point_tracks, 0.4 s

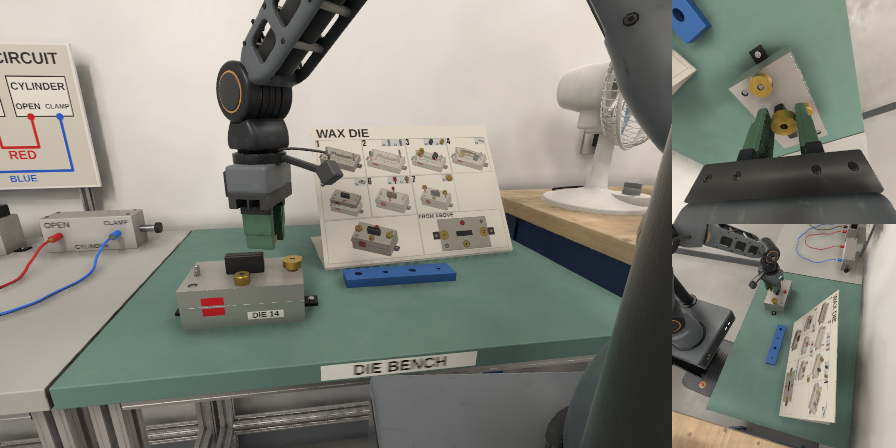R -99 16 467, 1 95 30, -19 30 -94, 29. Base. Camera 276, -1 -95 -30
0: (258.3, 148.3, 0.431)
1: (271.6, 229.0, 0.490)
2: (258.3, 240.3, 0.444)
base: (0.000, 0.000, 0.000)

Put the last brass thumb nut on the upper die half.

0: (189.6, 134.7, 0.427)
1: (203.6, 220.8, 0.472)
2: (199.2, 224.9, 0.453)
